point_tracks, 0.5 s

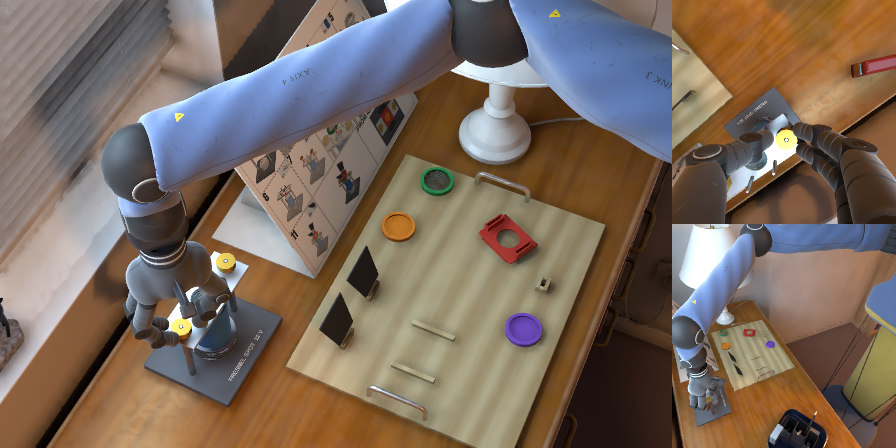R -214 138 1508, 2 59 81, -93 31 -21, 26, tips 0 -25 176, 15 20 175, -15 27 179. Base. Camera 2222, -1 -58 -81
0: (169.3, 274.9, 1.411)
1: (197.1, 316.5, 1.513)
2: (165.7, 327.3, 1.503)
3: (0.000, -0.025, 0.176)
4: (0.015, 0.020, 0.175)
5: (-0.015, 0.027, 0.179)
base: (0.000, 0.000, 0.000)

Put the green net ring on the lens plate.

0: (167.3, 264.5, 1.391)
1: (196.8, 306.9, 1.494)
2: (162.5, 318.7, 1.484)
3: (0.000, -0.026, 0.176)
4: (0.015, 0.025, 0.178)
5: (-0.015, 0.026, 0.178)
